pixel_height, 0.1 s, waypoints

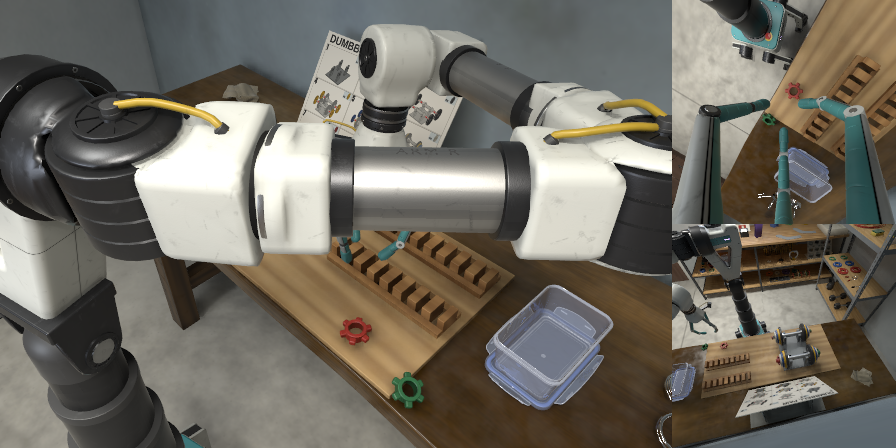R 40 571 591, -11 98 -14, 70 18 69, 50, tips 0 -31 200, 27 16 199, -27 16 199. Base. Camera 797, 0 66 75, 100 0 0

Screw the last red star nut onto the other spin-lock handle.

R361250220500501500500t500500500i500500500m500500500
